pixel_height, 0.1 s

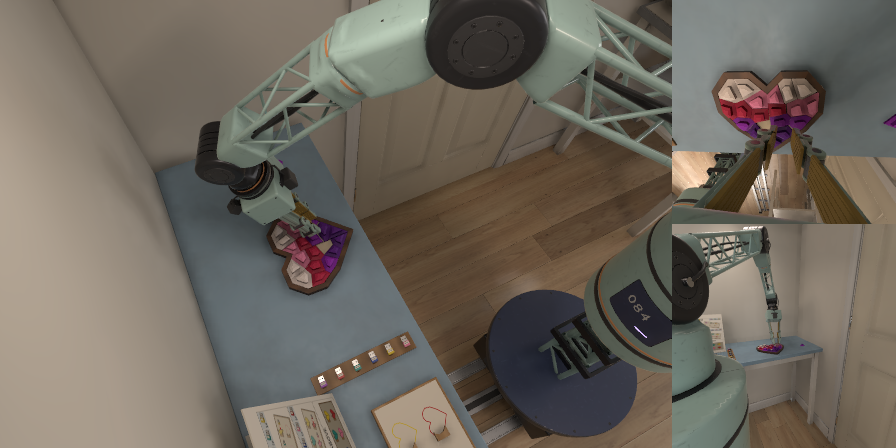R -60 913 531, 40 91 12, -29 0 96, 29. Base. Camera 986, 1 87 50, 100 -1 0

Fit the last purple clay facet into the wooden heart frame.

R300206080498508508503 B500500500
